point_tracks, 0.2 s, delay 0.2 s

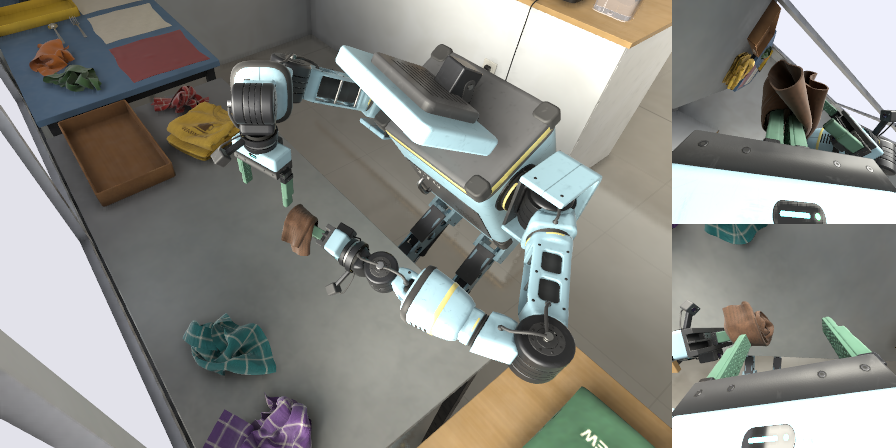R -144 -75 921, -2 64 77, -81 -47 36, 101. L -72 2 967, -79 -46 40, -28 -31 -91, 4. Base. Camera 954, 0 -65 -76
0: (259.7, 142.4, 0.828)
1: (288.4, 200.1, 0.899)
2: (244.9, 174.8, 0.943)
10: (346.3, 250.2, 0.919)
11: (300.4, 222.0, 0.956)
12: (304.2, 225.4, 0.978)
base: (0.000, 0.000, 0.000)

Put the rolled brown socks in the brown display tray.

0: (265.5, 141.8, 0.827)
1: (297.8, 196.6, 0.903)
2: (246.5, 177.3, 0.936)
10: (346.4, 250.1, 0.919)
11: (300.4, 221.8, 0.956)
12: (304.3, 225.4, 0.978)
